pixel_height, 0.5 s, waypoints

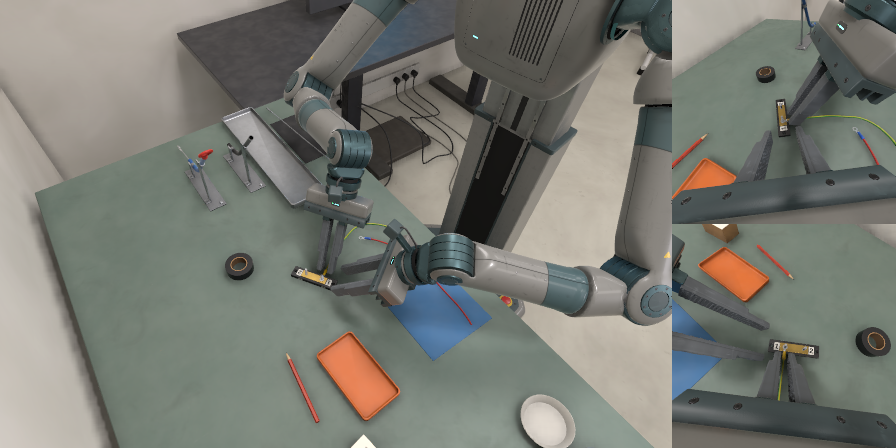R -18 782 521, -18 89 -43, -92 0 38, 13. L 18 770 477, -67 69 28, 38 0 93, 43. Camera 809, 0 78 63, 100 0 0

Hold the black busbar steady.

R325267019500500500500 L341280033
